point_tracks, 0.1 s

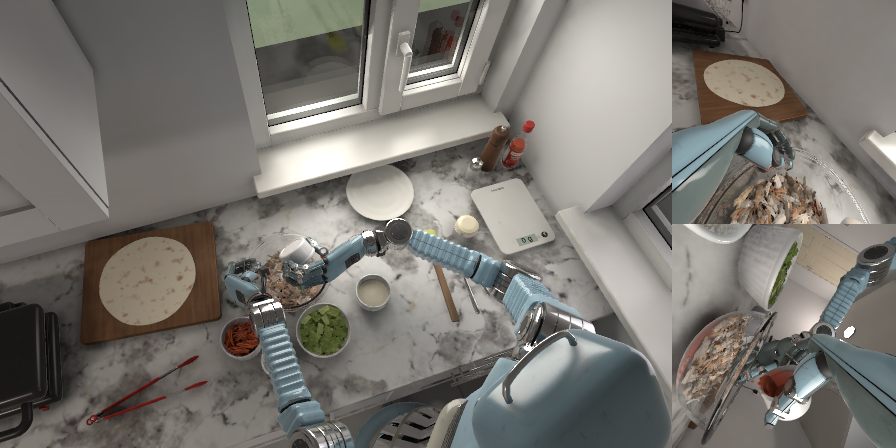R -90 82 1144, -83 -37 41, -54 71 -45, 81, tips 16 38 130, 25 135 127, 6 135 127, -11 132 122, -28 131 106. L -212 107 1215, 43 -42 80, 89 2 -46, 1, tips 17 -82 125, 25 -97 126, 6 -101 127, -11 -100 122, -28 -98 106. Camera 1194, 1 -47 -88
0: (339.5, 277.2, 1.094)
1: (309.9, 241.6, 1.166)
2: (286.2, 272.4, 1.121)
3: (0.016, 0.038, 0.130)
4: (0.025, 0.135, 0.127)
5: (0.006, 0.135, 0.127)
6: (-0.011, 0.132, 0.122)
7: (-0.028, 0.131, 0.106)
10: (224.4, 289.1, 1.119)
11: (256.2, 264.7, 1.210)
12: (249.8, 264.2, 1.219)
13: (0.017, -0.082, 0.125)
14: (0.025, -0.097, 0.126)
15: (0.006, -0.101, 0.127)
16: (-0.011, -0.100, 0.122)
17: (-0.028, -0.098, 0.106)

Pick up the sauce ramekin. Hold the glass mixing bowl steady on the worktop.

0: (339.6, 277.3, 1.094)
1: (308.3, 243.9, 1.162)
2: (288.2, 270.1, 1.124)
3: (0.016, 0.046, 0.130)
4: (0.024, 0.124, 0.127)
5: (0.006, 0.129, 0.127)
6: (-0.011, 0.130, 0.122)
10: (224.4, 289.3, 1.118)
11: (256.2, 264.8, 1.209)
12: (250.0, 264.3, 1.218)
13: (0.018, -0.089, 0.121)
14: (0.024, -0.091, 0.125)
15: (0.006, -0.097, 0.125)
16: (-0.011, -0.099, 0.122)
17: (-0.028, -0.099, 0.106)
